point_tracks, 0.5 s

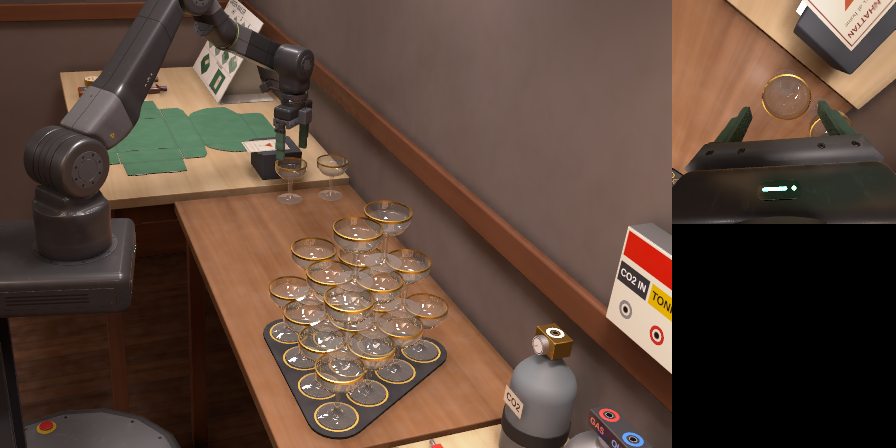R -111 -188 2045, -6 89 44, 48 -36 80, 96. Base. Camera 908, 6 -89 -45
0: (292.7, 102.6, 1.992)
1: (278.6, 155.2, 1.999)
2: (302.7, 141.8, 2.091)
base: (0.000, 0.000, 0.000)

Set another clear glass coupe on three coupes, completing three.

0: (291.7, 106.4, 2.003)
1: (277.5, 158.6, 2.012)
2: (302.2, 144.9, 2.103)
